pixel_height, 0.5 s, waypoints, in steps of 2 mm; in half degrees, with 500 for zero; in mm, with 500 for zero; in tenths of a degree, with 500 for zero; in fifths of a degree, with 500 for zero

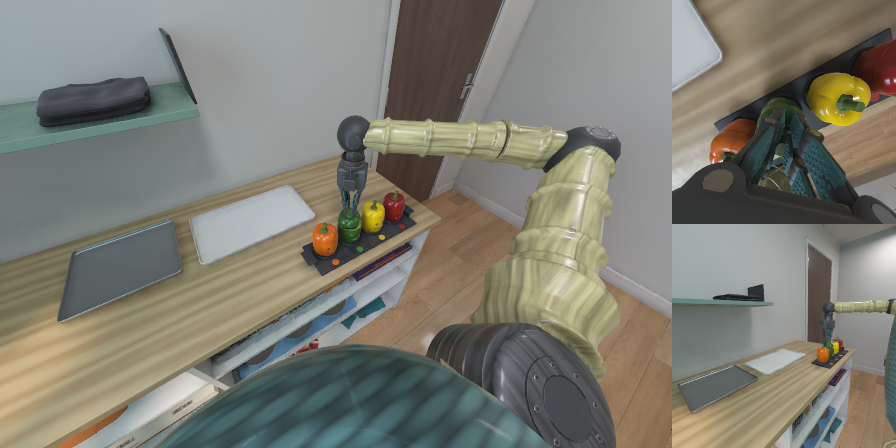R 47 469 543, 0 100 1, 98 0 -20, 11. Base. Head -29 45. Camera 1432, 0 71 70, 100 0 0

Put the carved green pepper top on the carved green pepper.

R350208475500500500496 B500500500
